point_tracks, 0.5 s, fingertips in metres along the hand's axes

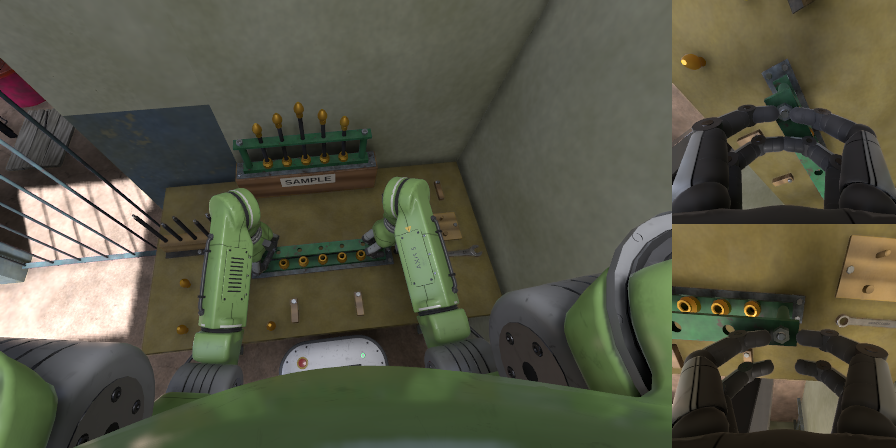R 133 62 813, 0 44 90, 98 -18 9, 24, tips 19 -20 130, 18 20 130, -18 20 130, -18 -20 131. L -189 86 803, 0 43 90, 37 -84 40, 10, tips 18 13 131, 18 -13 131, -18 -5 129, -18 5 129. Base. Camera 881, 0 -43 -90
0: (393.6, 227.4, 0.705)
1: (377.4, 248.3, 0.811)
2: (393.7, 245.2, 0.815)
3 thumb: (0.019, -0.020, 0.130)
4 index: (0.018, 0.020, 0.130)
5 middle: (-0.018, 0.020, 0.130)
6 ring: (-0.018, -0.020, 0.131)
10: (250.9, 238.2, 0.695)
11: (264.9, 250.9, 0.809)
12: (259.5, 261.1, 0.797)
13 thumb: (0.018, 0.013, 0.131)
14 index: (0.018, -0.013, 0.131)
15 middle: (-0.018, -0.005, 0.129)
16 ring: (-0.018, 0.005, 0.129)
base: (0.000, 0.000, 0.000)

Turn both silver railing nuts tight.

0: (392.9, 227.2, 0.704)
1: (376.8, 248.1, 0.810)
2: (393.2, 245.0, 0.814)
3 thumb: (0.019, -0.021, 0.130)
4 index: (0.018, 0.021, 0.130)
5 middle: (-0.018, 0.019, 0.130)
6 ring: (-0.018, -0.020, 0.130)
10: (251.0, 238.4, 0.696)
11: (264.1, 252.7, 0.808)
12: (260.5, 259.5, 0.800)
13 thumb: (0.018, -0.006, 0.117)
14 index: (0.018, 0.016, 0.109)
15 middle: (-0.018, 0.020, 0.108)
16 ring: (-0.018, -0.020, 0.108)
